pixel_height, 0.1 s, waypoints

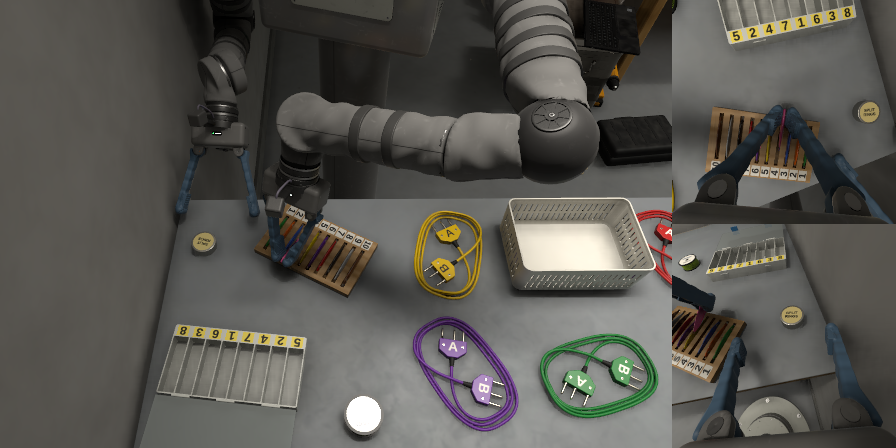R -223 783 563, -4 59 -80, -100 1 6, 124. L -89 765 453, -19 92 -34, -88 0 48, 5. Camera 818, 0 83 56, 100 0 0

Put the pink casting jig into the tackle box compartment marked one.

L275257085495492500501
